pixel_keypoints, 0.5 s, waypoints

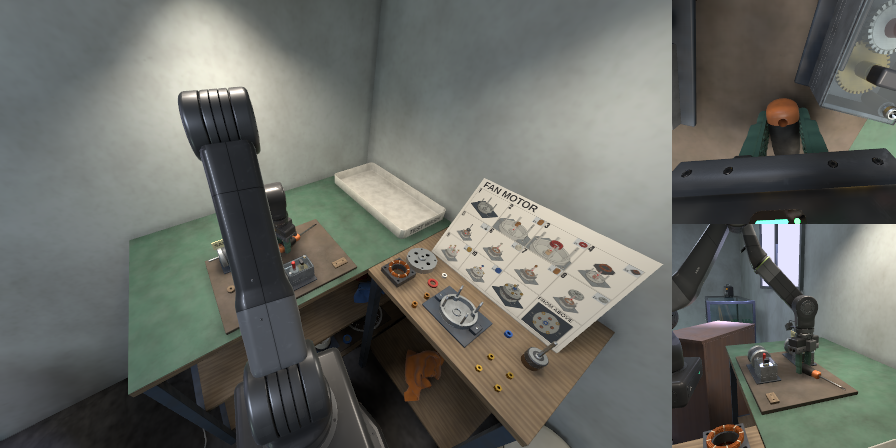R -188 83 896, 1 75 66, -79 -40 47, 31. Camera 1528, 0 -75 -66

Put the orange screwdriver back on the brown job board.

R442496501453540496442527504
